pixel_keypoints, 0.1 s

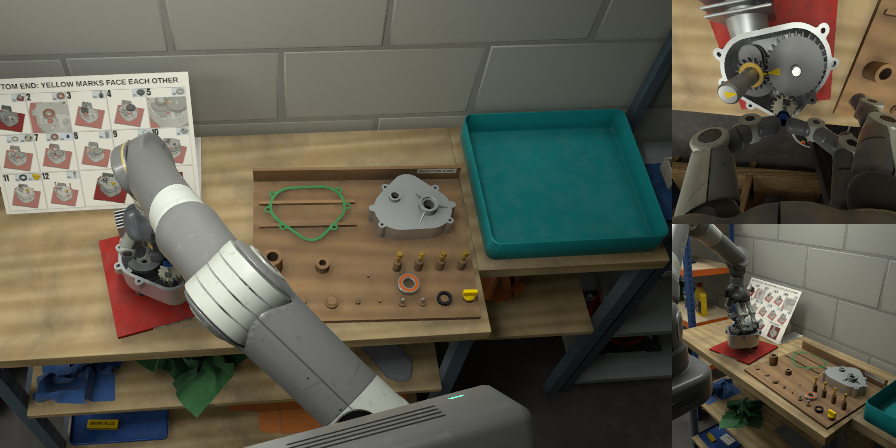R -318 64 1456, -5 57 82, 99 -9 12, 5, tips 0 -16 158, 30 95 176, 0 12 160, -30 96 176. Base. Camera 1441, 4 -54 -84

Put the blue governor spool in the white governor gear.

R322498504326553504337551503t500504498i500500500m500495497r500500500
